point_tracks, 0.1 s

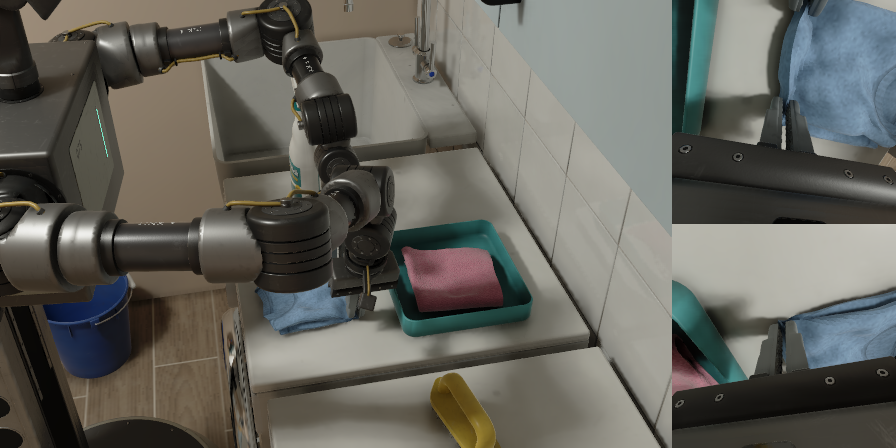R 34 145 1416, -9 67 74, -96 12 -23, 6. L 4 85 1495, 1 91 41, -96 12 -24, 6. Base. Camera 995, -3 -80 -61
0: (362.9, 263.5, 1.327)
1: (362.0, 306.6, 1.419)
2: (347.2, 308.8, 1.413)
10: (336.2, 209.2, 1.445)
11: (330.2, 271.2, 1.492)
12: (344.2, 269.2, 1.498)
base: (0.000, 0.000, 0.000)

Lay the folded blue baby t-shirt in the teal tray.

0: (362.8, 262.1, 1.324)
1: (362.1, 305.3, 1.416)
2: (347.0, 307.6, 1.410)
10: (336.6, 207.8, 1.443)
11: (330.2, 269.6, 1.491)
12: (344.6, 267.7, 1.497)
